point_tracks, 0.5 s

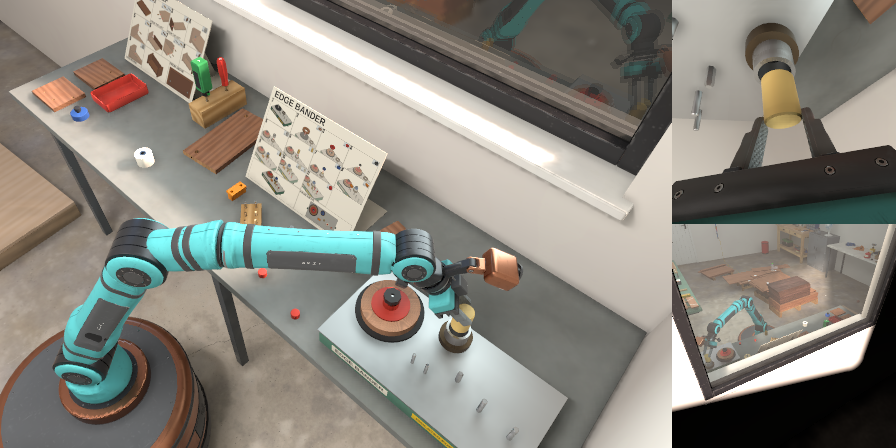R 283 190 1132, 59 58 56, 14 -76 63, 42. Base. Camera 1175, 2 -63 -77
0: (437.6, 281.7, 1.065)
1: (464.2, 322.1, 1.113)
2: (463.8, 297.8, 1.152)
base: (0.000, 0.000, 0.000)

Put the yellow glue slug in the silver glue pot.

0: (436.1, 286.2, 1.075)
1: (462.3, 323.9, 1.126)
2: (462.1, 303.4, 1.159)
